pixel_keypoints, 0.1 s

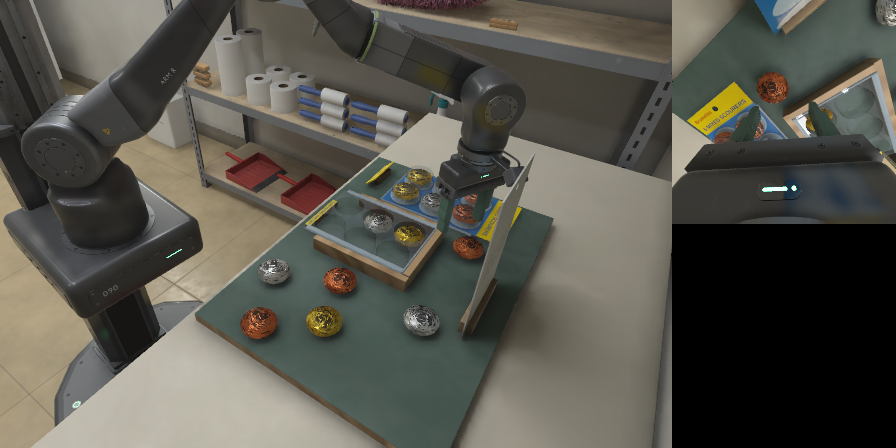R 224 -8 777, -3 77 63, -90 26 -36, 70. Base. Camera 573, 3 -77 -64

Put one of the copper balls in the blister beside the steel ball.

R650421502653495502614515503 B500500500
